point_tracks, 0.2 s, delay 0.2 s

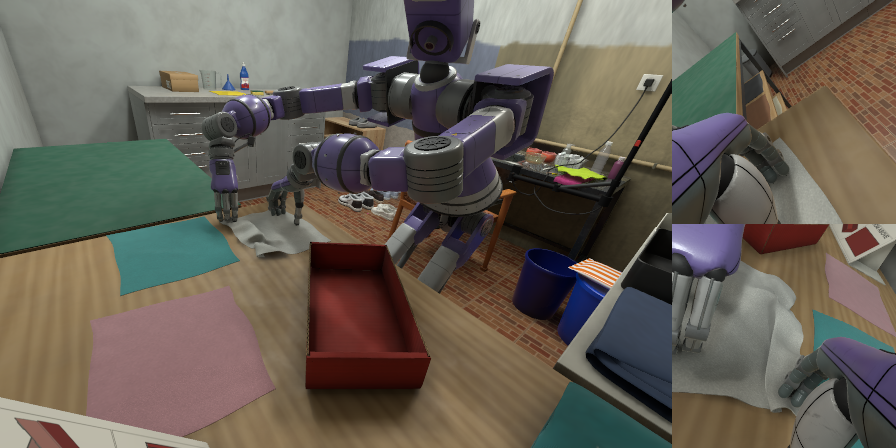R -288 -38 855, -12 82 56, 28 57 -77, 58, tips 15 10 124, 22 84 125, 4 83 125, -13 84 122. L -131 -25 868, -9 88 47, 68 40 -62, 57, tips 14 -11 125, 20 -83 125, 4 -84 125, -13 -84 122. Base. Camera 406, 8 -88 -46
0: (227.1, 169.4, 0.787)
1: (230.4, 201.8, 0.885)
2: (230.9, 217.0, 0.825)
3: (0.015, 0.010, 0.124)
4: (0.022, 0.084, 0.125)
5: (0.004, 0.083, 0.125)
6: (-0.013, 0.084, 0.122)
10: (289.2, 173.3, 0.812)
11: (296.4, 219.6, 0.844)
12: (280.4, 209.1, 0.892)
13: (0.014, -0.011, 0.125)
14: (0.020, -0.083, 0.125)
15: (0.004, -0.084, 0.125)
16: (-0.013, -0.084, 0.122)
base: (0.000, 0.000, 0.000)

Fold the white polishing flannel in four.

0: (227.0, 169.8, 0.787)
1: (230.3, 202.1, 0.886)
2: (230.8, 217.5, 0.825)
3: (0.015, 0.010, 0.125)
4: (0.021, 0.085, 0.125)
6: (-0.013, 0.083, 0.121)
10: (294.0, 174.6, 0.816)
11: (300.6, 221.0, 0.845)
12: (285.6, 209.8, 0.898)
13: (0.016, -0.009, 0.125)
14: (0.021, -0.083, 0.125)
